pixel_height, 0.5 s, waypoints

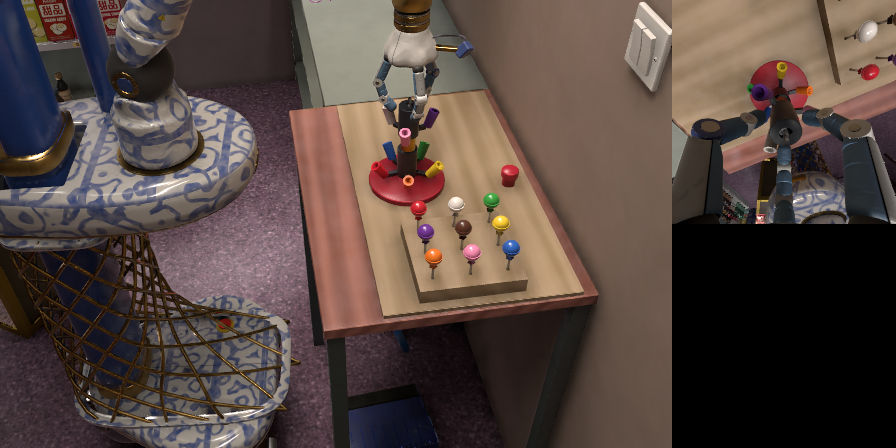R 104 730 1077, 1 100 -8, -73 -5 -69, 47, tips 0 -31 146, 27 16 146, -27 16 146. Base. Camera 916, -3 69 73, 100 4 0

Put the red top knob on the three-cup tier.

R424085218500473501489t500503499i496498499m505497499 B500500500
